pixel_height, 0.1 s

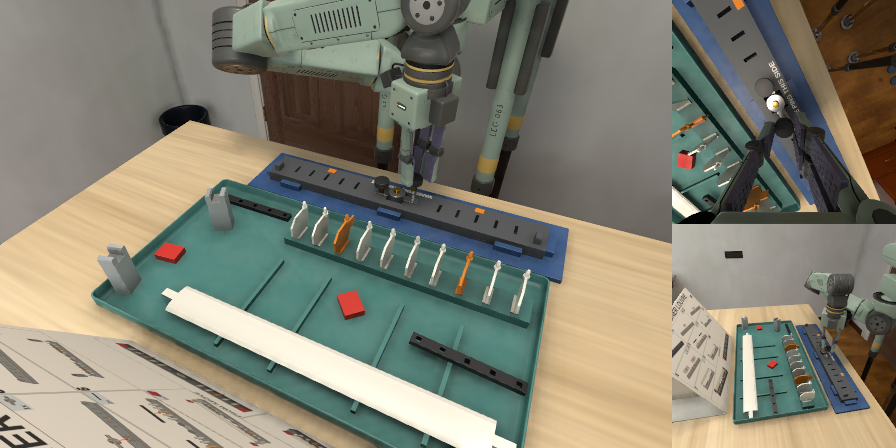R 117 380 543, 0 100 0, 83 0 56, 24. Base. Camera 468, -2 67 74, 100 2 0

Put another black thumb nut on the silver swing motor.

R415172082501500500496 B500500500
